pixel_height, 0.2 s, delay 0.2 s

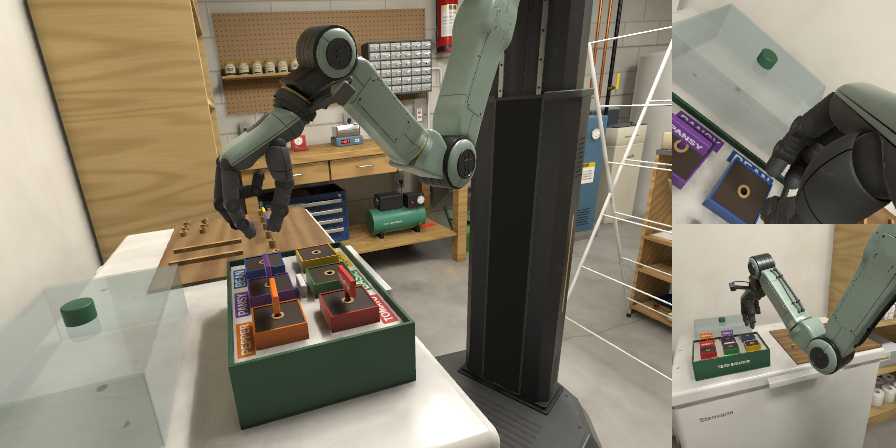R -124 156 527, -3 100 1, -95 -2 -32, 18, tips 19 38 149, 31 74 150, 8 75 150, -14 48 80. Base. Camera 297, -2 30 95, 100 8 0

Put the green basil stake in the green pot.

R259211131500501499501t501500500i500500500m500500500r500500500 B500500500
